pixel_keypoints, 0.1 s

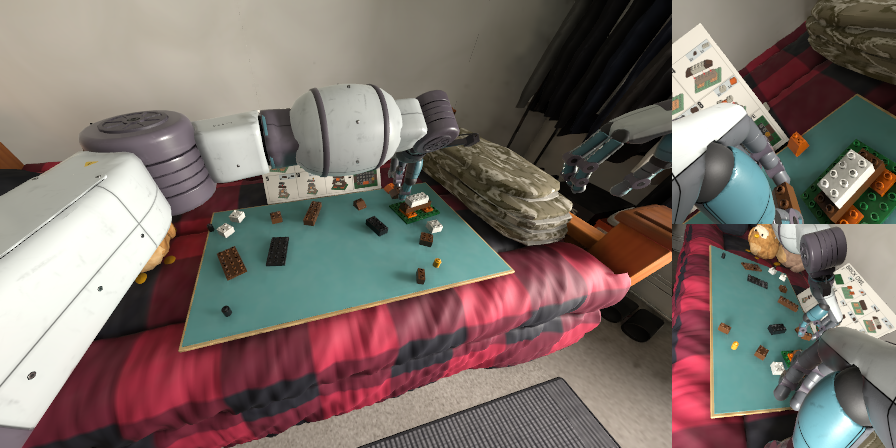R 513 -78 435, 0 74 67, -94 -23 26, 45, tips 21 25 153, 34 91 155, 9 91 155. L 185 -102 652, 1 74 67, 13 67 -73, 14, tips 22 -33 153, 24 -80 155, 9 -56 79. Camera 480, 0 -74 -68

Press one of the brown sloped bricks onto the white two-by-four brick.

R820342500784444498739433502t500500500i500500500m500501501 L576388501568450510565445493t501489498i502511497m500500500
